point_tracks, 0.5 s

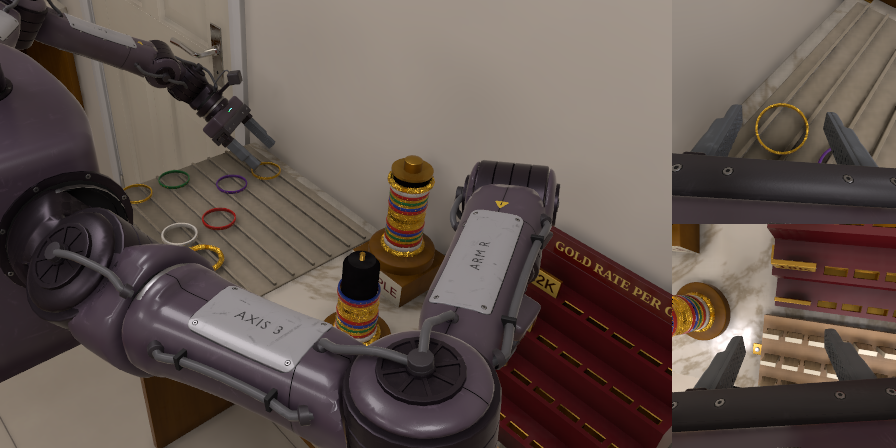R 174 148 854, -2 60 80, 78 52 -36, 78. L -159 -153 1401, 71 66 24, -27 57 -77, 80. Base. Camera 797, 5 -79 -61
0: (489.4, 290.1, 0.757)
1: (438.3, 316.3, 0.871)
2: (502.9, 360.3, 0.836)
10: (217.6, 111.1, 1.372)
11: (251.4, 162.9, 1.362)
12: (268.3, 139.8, 1.440)
base: (0.000, 0.000, 0.000)

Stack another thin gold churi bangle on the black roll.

0: (489.7, 290.1, 0.758)
1: (438.4, 316.3, 0.872)
2: (503.0, 360.3, 0.836)
10: (222.8, 126.1, 1.392)
11: (257.8, 174.9, 1.390)
12: (271.1, 155.8, 1.452)
